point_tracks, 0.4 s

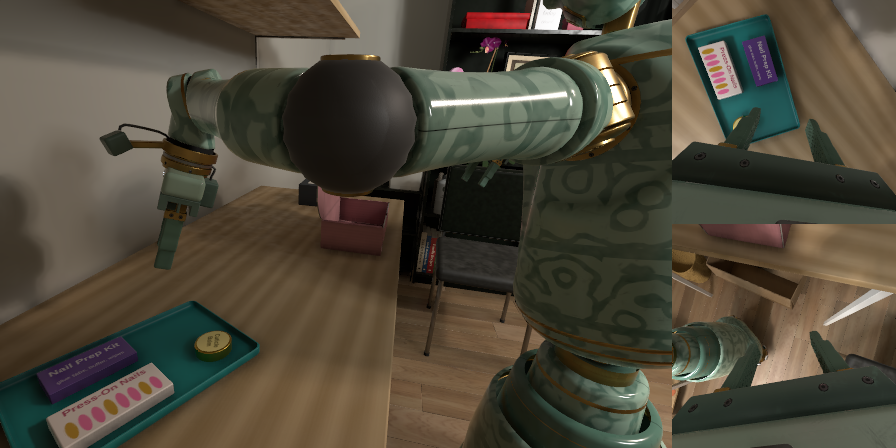R 417 -134 1039, -50 85 16, -27 -33 91, 70. L -244 35 492, -34 92 21, -38 -34 86, 64. Base. Camera 1109, 5 -94 -34
0: (496.0, 143.1, 1.019)
1: (483.0, 181.8, 0.998)
2: (464.1, 175.5, 1.080)
10: (185.0, 167.8, 0.466)
11: (165.5, 236.7, 0.528)
12: (163.1, 260.4, 0.456)
base: (0.000, 0.000, 0.000)

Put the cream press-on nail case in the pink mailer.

0: (496.1, 143.0, 1.019)
1: (483.0, 181.7, 0.998)
2: (464.2, 175.4, 1.079)
10: (169.2, 207.2, 0.407)
11: (139.5, 289.5, 0.448)
12: (168.7, 316.7, 0.397)
